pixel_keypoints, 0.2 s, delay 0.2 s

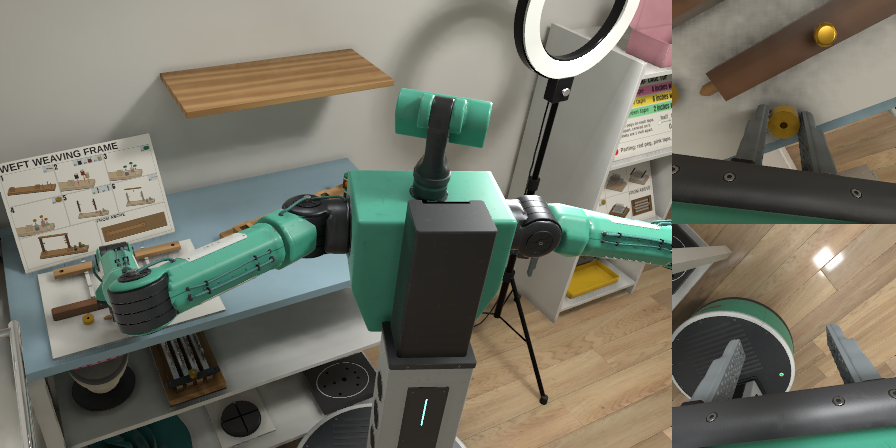R 520 134 1831, -5 81 58, 99 10 -5, 76. L -510 249 1548, -5 81 58, 99 12 -8, 27. Base. Camera 1151, 5 -81 -58

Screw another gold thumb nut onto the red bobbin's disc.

R686518500660565500693570500 L285585493296642494288640493
